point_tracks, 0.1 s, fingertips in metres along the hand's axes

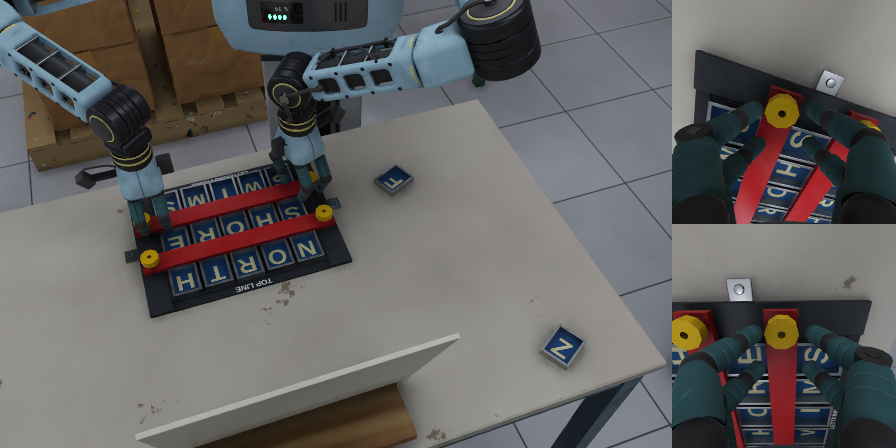R -307 -16 1113, 0 63 78, -32 -74 60, 36, tips 19 -26 131, 19 27 131, -19 25 131, -19 -26 131. L -60 -74 1161, 1 63 78, 61 62 -50, 35, tips 19 26 131, 19 -26 131, -19 -26 131, -19 26 131. Base. Camera 900, 0 -63 -78
0: (134.9, 163.7, 1.020)
1: (154.7, 226.0, 1.096)
2: (149.4, 201.5, 1.130)
3 thumb: (0.019, -0.026, 0.131)
4 index: (0.019, 0.027, 0.131)
5 middle: (-0.019, 0.025, 0.131)
6 ring: (-0.019, -0.026, 0.131)
10: (297.2, 130.3, 1.067)
11: (310.1, 190.2, 1.147)
12: (291.7, 171.6, 1.175)
13 thumb: (0.019, 0.026, 0.131)
14 index: (0.019, -0.026, 0.131)
15 middle: (-0.019, -0.026, 0.131)
16 ring: (-0.019, 0.026, 0.131)
base: (0.000, 0.000, 0.000)

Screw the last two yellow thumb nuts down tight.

0: (131.4, 159.4, 1.025)
1: (161.0, 216.6, 1.108)
2: (136.9, 202.1, 1.129)
4 index: (0.019, 0.026, 0.131)
5 middle: (-0.019, 0.026, 0.131)
10: (302.7, 133.3, 1.063)
11: (321.1, 186.7, 1.152)
12: (290.7, 180.2, 1.162)
14 index: (0.019, -0.025, 0.131)
15 middle: (-0.019, -0.026, 0.130)
